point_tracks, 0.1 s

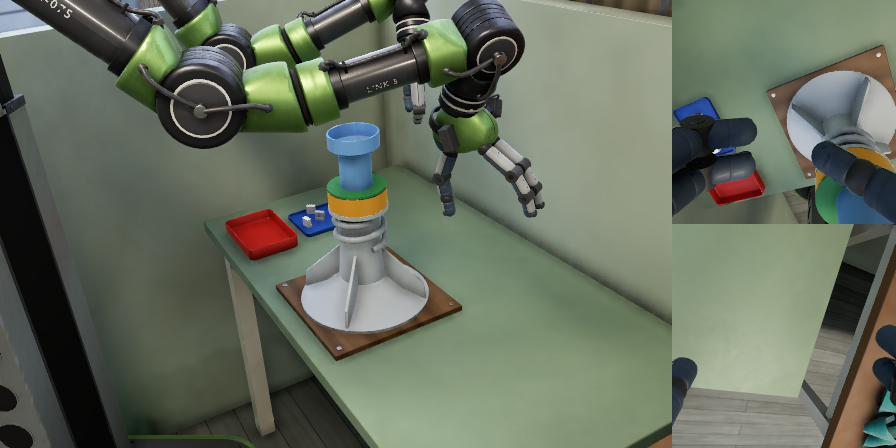R 211 -27 923, 36 87 33, 70 -2 -71, 118, tips 0 -68 146, 12 67 146, -12 67 147. L 149 -198 1230, 10 79 61, -1 61 -79, 32, tips 0 25 130, 12 -24 131, -12 -24 131. Base. Camera 759, -8 -88 -47
0: (461.3, 123.7, 0.883)
1: (446.5, 205.4, 0.972)
2: (532.5, 201.4, 0.874)
3: (0.000, -0.068, 0.146)
4: (0.012, 0.067, 0.146)
5: (-0.012, 0.067, 0.147)
10: (413.9, 54.6, 1.157)
11: (416.7, 122.8, 1.210)
12: (414.3, 109.1, 1.251)
13: (0.000, 0.025, 0.130)
14: (0.012, -0.024, 0.131)
15: (-0.012, -0.024, 0.131)
base: (0.000, 0.000, 0.000)

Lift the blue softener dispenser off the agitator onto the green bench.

0: (436.3, 82.9, 0.920)
1: (433.2, 159.5, 1.018)
2: (497.7, 162.3, 0.901)
3: (0.000, -0.068, 0.145)
5: (-0.012, 0.067, 0.146)
10: (374.8, 37.0, 1.175)
11: (383.5, 105.7, 1.219)
12: (369.4, 97.0, 1.259)
